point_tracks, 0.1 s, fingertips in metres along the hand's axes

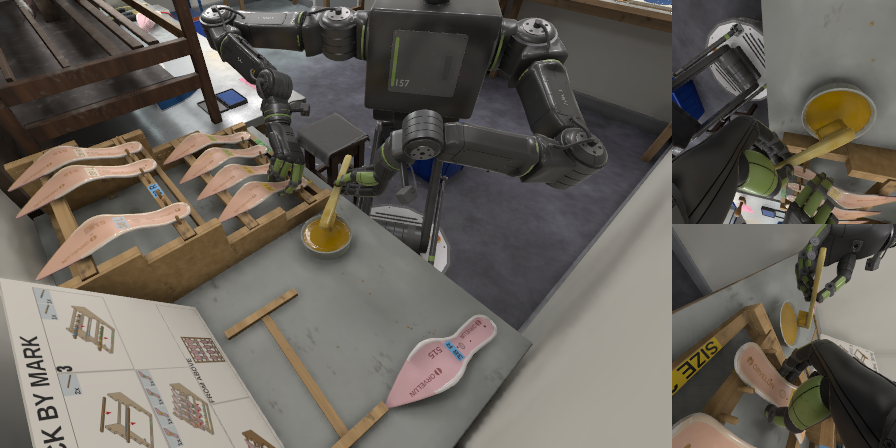R -135 -92 781, -40 84 38, 70 54 -46, 40, tips 17 18 125, 21 73 125, 4 73 127, -10 40 66, -22 39 60. L 10 -84 715, -90 5 43, -41 -38 -83, 3, tips 14 -41 122, 19 -58 126, 4 -61 125, -13 -60 120, -28 -64 109. Base. Camera 1387, -1 -67 -75
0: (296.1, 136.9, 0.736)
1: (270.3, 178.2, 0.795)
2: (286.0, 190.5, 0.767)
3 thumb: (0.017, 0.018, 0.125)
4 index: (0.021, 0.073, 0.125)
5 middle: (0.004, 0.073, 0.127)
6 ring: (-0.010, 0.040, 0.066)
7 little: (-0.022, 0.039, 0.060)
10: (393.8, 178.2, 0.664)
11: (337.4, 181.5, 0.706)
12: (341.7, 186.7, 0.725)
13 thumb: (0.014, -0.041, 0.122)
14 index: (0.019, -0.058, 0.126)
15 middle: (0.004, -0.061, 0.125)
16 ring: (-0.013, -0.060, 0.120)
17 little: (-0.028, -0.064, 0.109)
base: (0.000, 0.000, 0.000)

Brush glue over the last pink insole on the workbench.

0: (296.1, 136.8, 0.736)
1: (267.7, 176.1, 0.800)
2: (288.7, 192.7, 0.762)
3 thumb: (0.014, 0.003, 0.124)
4 index: (0.020, 0.083, 0.125)
5 middle: (0.004, 0.083, 0.127)
7 little: (-0.021, 0.039, 0.060)
10: (393.8, 178.2, 0.664)
11: (337.7, 181.9, 0.707)
12: (341.4, 186.3, 0.723)
13 thumb: (0.018, -0.059, 0.114)
14 index: (0.019, -0.043, 0.120)
16 ring: (-0.012, -0.059, 0.119)
